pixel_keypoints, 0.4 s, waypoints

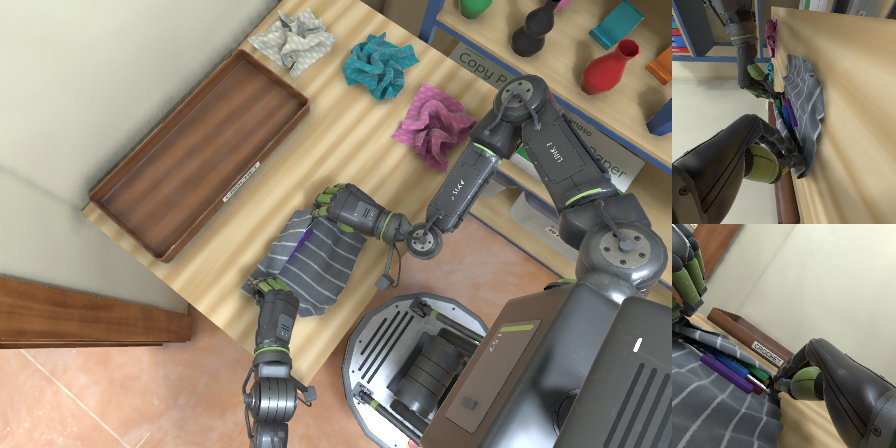R -34 -25 924, -62 -8 78, -64 -52 -56, 0, tips 15 42 125, 22 49 125, 4 49 127, -12 47 122, -27 49 109. L -142 134 883, -58 -33 75, -58 81 -9, 0, tips 16 -42 123, 22 -56 125, 4 -54 125, -13 -50 122, -28 -52 110. Base. Camera 933, 1 -25 -97

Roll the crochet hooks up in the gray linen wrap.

R522487501487485501480477501t501518494i497491496m501493497r500500500l499501500 L458647502423610501430593502t500492497i499507497m500503499r500500500l500500500 B500500500
